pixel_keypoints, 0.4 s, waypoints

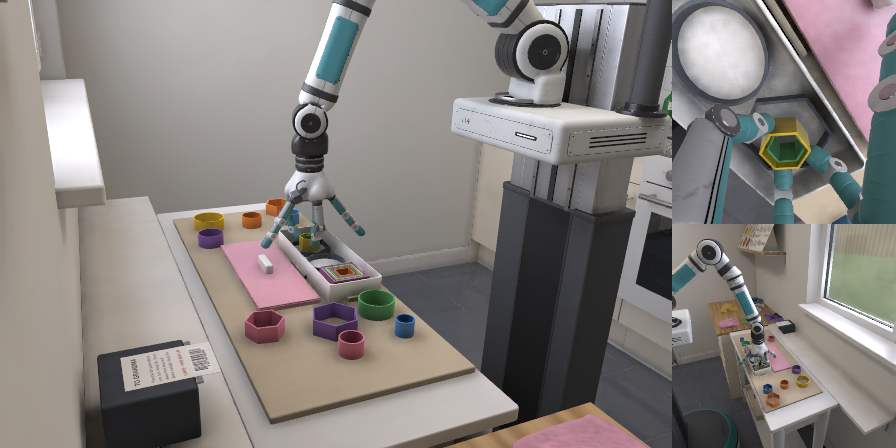R -57 27 1246, -1 94 33, -39 -31 87, 40, tips 0 -27 147, 109 -36 132, 16 24 146, -17 23 147, -106 -34 135. Base. Camera 496, 2 -94 -34

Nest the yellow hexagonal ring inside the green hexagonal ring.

R473440501477525506469514496t500502500i500500500m500499500r501499500l498499499 B500500500
